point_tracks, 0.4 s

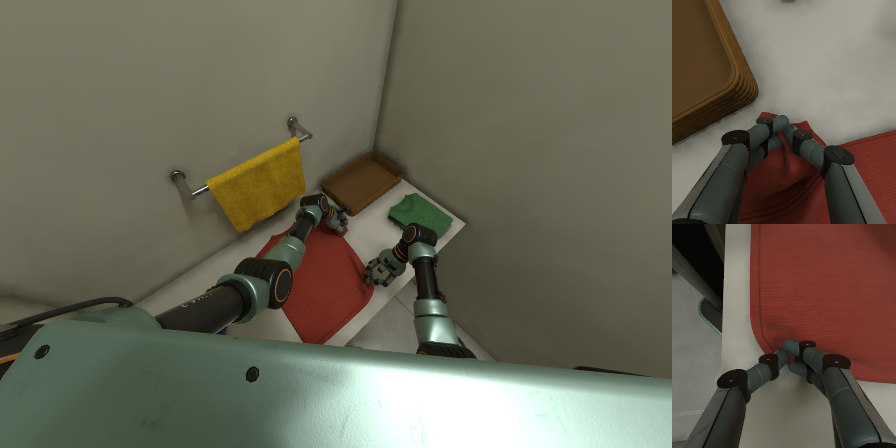R 124 192 764, -46 66 59, -63 -72 31, 0, tips 0 -3 145, 12 8 149, -12 12 144. L 29 1 915, 41 26 87, 21 91 -37, 0, tips 0 7 146, 12 -3 148, -12 -7 147. Base. Head 5 57. Camera 790, 0 -54 -84
0: (393.2, 259.5, 0.693)
1: (373.4, 281.7, 0.761)
2: (369.5, 277.0, 0.767)
3: (0.000, -0.003, 0.145)
4: (0.012, 0.008, 0.149)
5: (-0.012, 0.012, 0.144)
10: (329.2, 214.9, 0.810)
11: (342.6, 225.6, 0.911)
12: (341.5, 221.1, 0.918)
13: (0.000, 0.007, 0.146)
14: (0.012, -0.003, 0.148)
15: (-0.012, -0.007, 0.147)
base: (0.000, 0.000, 0.000)
head: (0.087, 0.995)

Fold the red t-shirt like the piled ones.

0: (393.2, 259.4, 0.693)
1: (373.5, 281.6, 0.761)
2: (369.5, 277.0, 0.767)
3: (0.000, 0.011, 0.138)
4: (0.012, -0.011, 0.141)
5: (-0.012, 0.010, 0.143)
10: (329.3, 216.2, 0.813)
11: (342.7, 227.0, 0.913)
12: (341.6, 222.6, 0.921)
13: (0.000, -0.025, 0.125)
14: (0.012, 0.024, 0.132)
15: (-0.012, 0.019, 0.132)
